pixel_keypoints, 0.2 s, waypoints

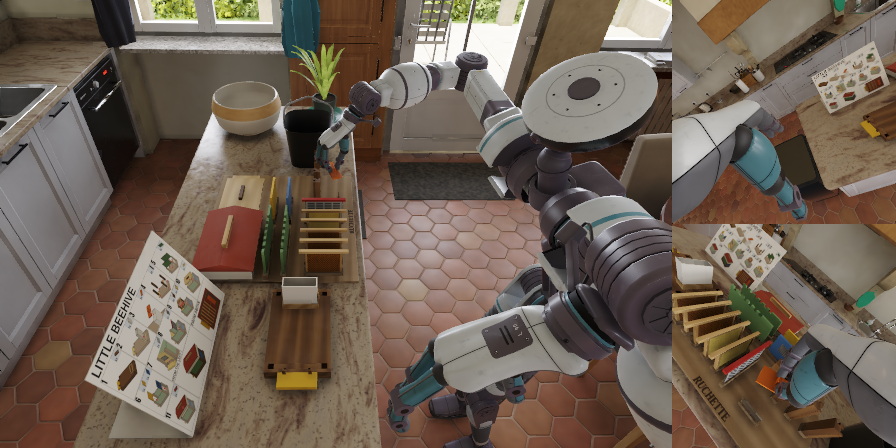R -9 -202 1504, -2 75 66, -93 23 -28, 7, tips 21 45 153, 29 73 154, 5 72 154. L 145 208 514, -1 75 66, 99 -8 11, 119, tips 21 14 152, 30 -130 154, 6 -130 154. Base. Camera 1986, 2 -75 -66

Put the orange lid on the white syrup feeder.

R493378468495424469491426470t502513496i500493497m500496499 L645675500675749501564772500 B500501500
